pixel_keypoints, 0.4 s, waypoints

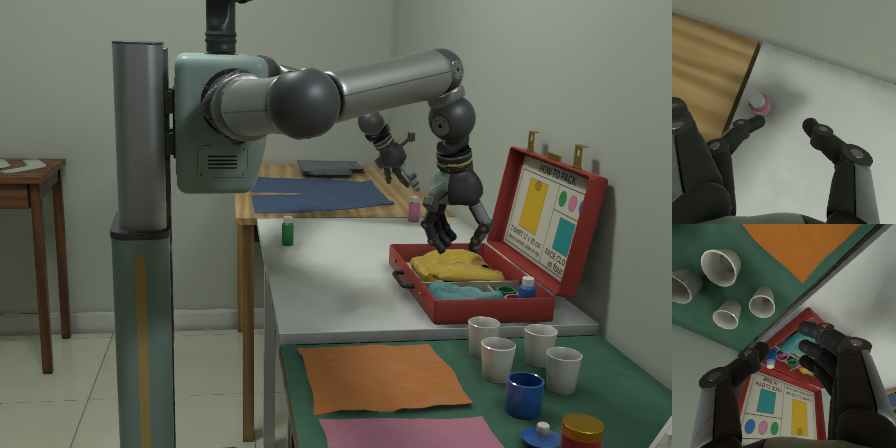R 221 31 1328, 13 87 47, -83 -16 54, 34, tips 0 -27 145, 23 25 147, 0 25 146, -23 25 147. L 223 -119 2234, 52 75 41, 38 22 -90, 44, tips 0 31 145, 23 -103 129, 0 -30 147, -23 -100 131. Base. Camera 1312, 3 -97 -24

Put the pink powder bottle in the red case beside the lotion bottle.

R618434500637528499607519501t500499500i500500501m500500500r500500500 L553398521578446521565441523t500501500i500500500m500501500r500497497 B500500500
